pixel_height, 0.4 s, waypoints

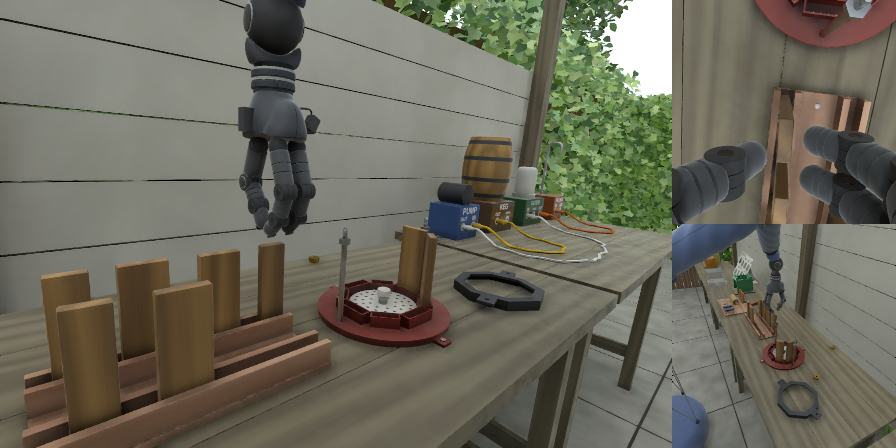R -90 104 514, 0 100 0, 69 0 -73, 24, tips 0 -24 176, 15 23 178, -15 23 178. Base. Camera 297, 1 20 98, 100 -6 0

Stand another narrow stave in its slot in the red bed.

R270222185500500500496t500504499i500497499m500497499 B500500500
